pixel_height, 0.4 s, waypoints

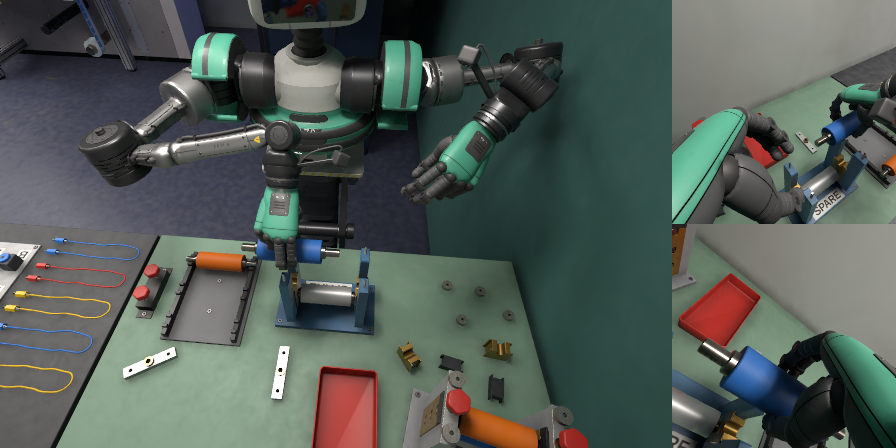R -81 564 384, -1 100 1, -9 0 -100, 40, tips 15 19 124, 24 73 125, 7 74 125, -10 42 56, -22 42 51. L 144 425 435, -53 82 19, 35 1 94, 38, tips 15 -21 124, 24 -73 125, 6 -73 125, -10 -41 66, -22 -39 59. Base. Camera 849, 1 78 62, 100 -1 0

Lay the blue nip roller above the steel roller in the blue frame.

R322262218500500500486t503533490i499483496m499483494r500499501l500500500 L414181424500500500501t500500500i500500500r500500500l500500500 B500500500
